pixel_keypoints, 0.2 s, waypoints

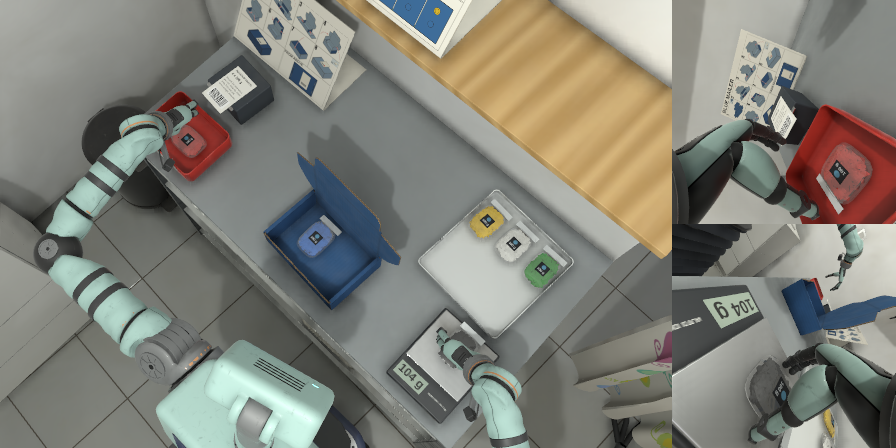R 263 274 1442, 23 8 97, -73 -65 22, 77, tips 13 -6 105, 18 85 105, 3 85 105. L -364 -235 1557, -22 3 97, -69 70 -18, 76, tips 13 5 104, 18 -83 105, 3 -84 105. Base. Camera 1511, -3 -32 -95

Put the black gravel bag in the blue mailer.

R617694499637711499601661500t500500500i500500500m500500500 L345335500329372499361328500t500500500i500500500m500500500 B500500500
